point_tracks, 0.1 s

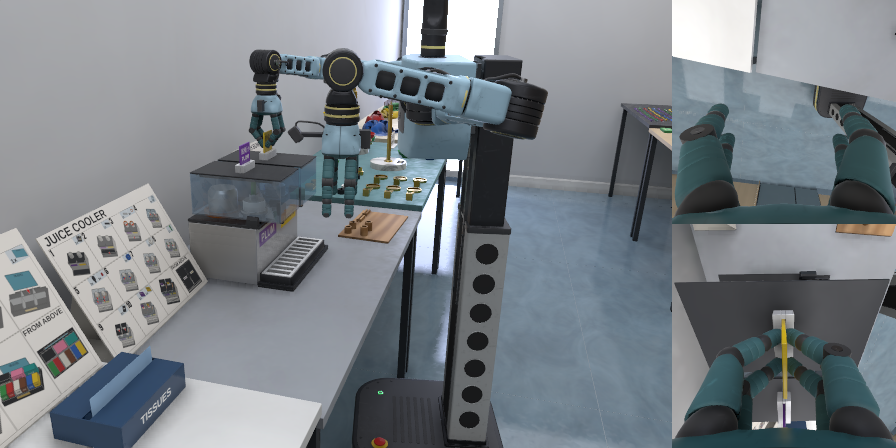R -195 -234 1689, -1 95 31, 96 9 -26, 0, tips 19 -7 130, 19 7 131, -19 7 130, -19 -7 130. L 8 -45 1041, -1 94 33, 8 -33 94, 112, tips 19 66 131, 19 -66 131, -19 -66 131, -19 66 131. Base. Camera 677, 2 -94 -33
0: (265.6, 98.3, 1.652)
1: (263.5, 140.9, 1.691)
2: (270.0, 141.3, 1.686)
3: (0.019, -0.007, 0.130)
4: (0.019, 0.007, 0.131)
5: (-0.019, 0.007, 0.130)
6: (-0.019, -0.007, 0.130)
10: (340.8, 129.7, 1.002)
11: (342.2, 187.5, 1.103)
12: (336.7, 209.1, 0.979)
13: (0.019, 0.066, 0.131)
14: (0.019, -0.066, 0.131)
15: (-0.019, -0.066, 0.131)
16: (-0.019, 0.066, 0.131)
base: (0.000, 0.000, 0.000)

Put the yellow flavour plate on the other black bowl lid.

0: (265.6, 100.8, 1.651)
1: (263.6, 143.2, 1.692)
2: (270.1, 143.6, 1.687)
3: (0.019, 0.010, 0.120)
4: (0.019, -0.022, 0.112)
5: (-0.019, -0.021, 0.111)
6: (-0.019, 0.021, 0.110)
10: (341.0, 129.7, 1.002)
11: (342.3, 187.4, 1.103)
12: (336.9, 209.0, 0.979)
